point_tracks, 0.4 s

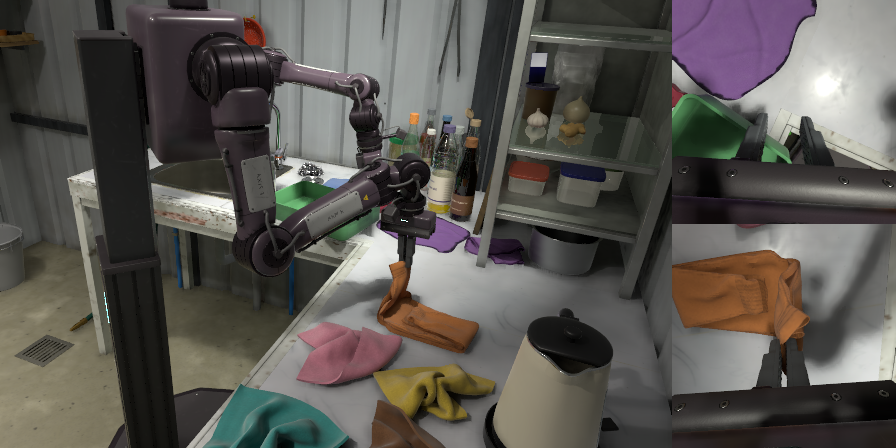R 156 82 1163, 0 92 40, -89 -19 42, 5. L 121 -94 1453, 22 89 40, -5 42 -91, 34. Camera 676, 5 -91 -42
0: (407.8, 209.9, 1.115)
1: (409.9, 260.9, 1.157)
2: (399.4, 258.5, 1.168)
10: (370.3, 148.4, 1.405)
11: (378.7, 192.7, 1.428)
12: (378.2, 185.7, 1.477)

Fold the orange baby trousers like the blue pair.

0: (415.6, 209.0, 1.105)
1: (417.4, 260.4, 1.147)
2: (407.1, 258.1, 1.157)
10: (370.3, 148.4, 1.405)
11: (378.8, 192.7, 1.428)
12: (378.2, 185.8, 1.477)
